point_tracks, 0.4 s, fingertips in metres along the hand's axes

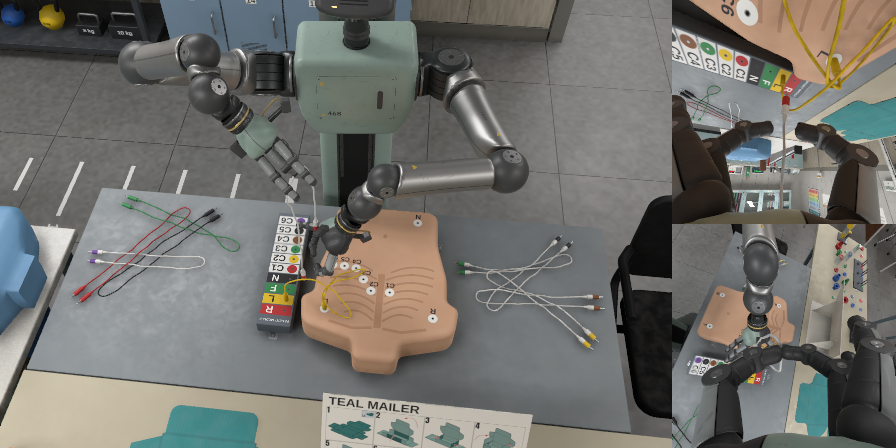R -76 -111 1354, 69 56 46, 13 52 -84, 0, tips 0 -10 130, 23 77 145, 0 4 132, -23 78 145. L -55 93 1636, -51 60 62, 22 79 -58, 22, tips 0 21 129, 23 -102 129, 0 -19 131, -23 -102 129. Base. Camera 1571, -2 -59 -81
0: (253.0, 130.9, 1.299)
1: (296.8, 165.9, 1.363)
2: (297.6, 170.4, 1.346)
3 thumb: (0.000, -0.010, 0.130)
4 index: (0.023, 0.077, 0.145)
5 middle: (0.000, 0.004, 0.132)
6 ring: (-0.023, 0.078, 0.145)
10: (337.8, 231.9, 1.562)
11: (314.2, 268.0, 1.624)
12: (310.7, 254.0, 1.648)
13 thumb: (0.000, 0.021, 0.129)
14 index: (0.023, -0.102, 0.129)
15 middle: (0.000, -0.019, 0.131)
16 ring: (-0.023, -0.102, 0.129)
base: (0.000, 0.000, 0.000)

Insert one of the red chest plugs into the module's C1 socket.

0: (252.9, 131.0, 1.299)
1: (296.7, 166.0, 1.363)
2: (297.5, 170.5, 1.346)
3 thumb: (0.000, -0.003, 0.125)
5 middle: (0.000, -0.008, 0.124)
6 ring: (-0.023, 0.077, 0.145)
10: (328.7, 238.3, 1.576)
11: (305.5, 273.9, 1.637)
12: (302.3, 259.9, 1.662)
13 thumb: (0.000, 0.021, 0.128)
14 index: (0.023, -0.103, 0.129)
16 ring: (-0.023, -0.102, 0.130)
